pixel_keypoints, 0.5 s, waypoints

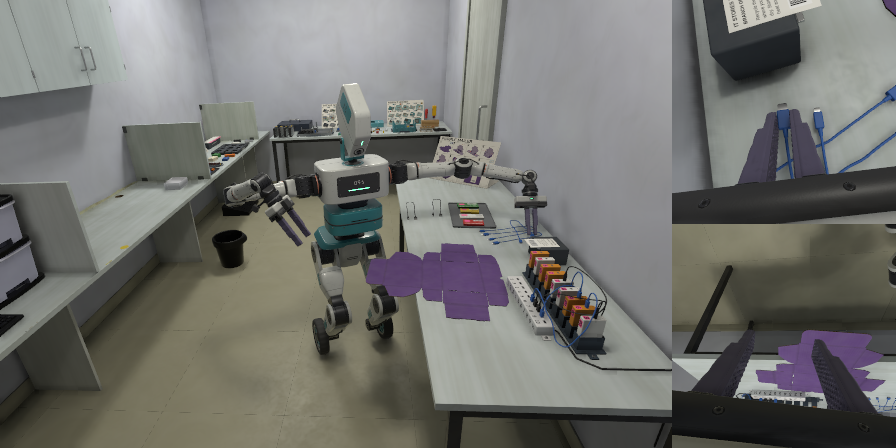R -126 53 1498, 59 79 15, 32 -40 86, 70. L 890 38 1794, -3 98 -18, -98 0 21, 15. Base. Camera 860, -6 -91 -40

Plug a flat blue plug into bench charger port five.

R447482500 L692415451696455454702453450 B500500500
